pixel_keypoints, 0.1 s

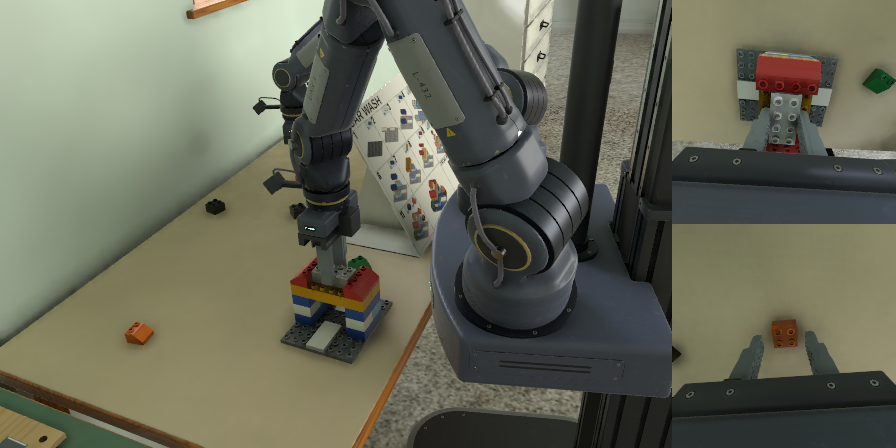R -86 -147 1481, 7 87 49, 11 -50 86, 48. L -3 73 956, 7 87 49, 46 -46 76, 30. Base. Camera 639, -7 -87 -49

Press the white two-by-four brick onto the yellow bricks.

R459339500 L491468500500563488494573513 B500500500
